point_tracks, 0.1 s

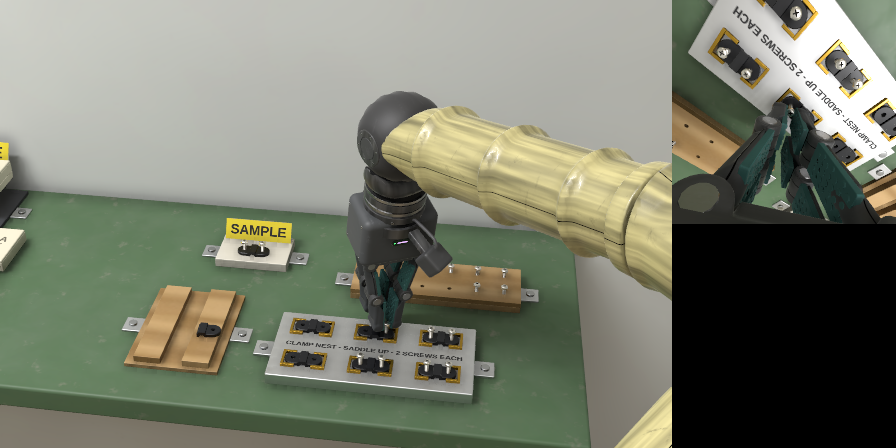R 50 88 1138, -6 75 66, -95 16 -27, 7. Camera 1533, 0 -84 -54
0: (390.5, 221.6, 1.059)
1: (391.5, 300.3, 1.142)
2: (368.7, 304.7, 1.135)

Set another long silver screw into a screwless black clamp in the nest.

0: (390.5, 222.3, 1.058)
1: (388.1, 299.4, 1.144)
2: (364.3, 308.8, 1.129)
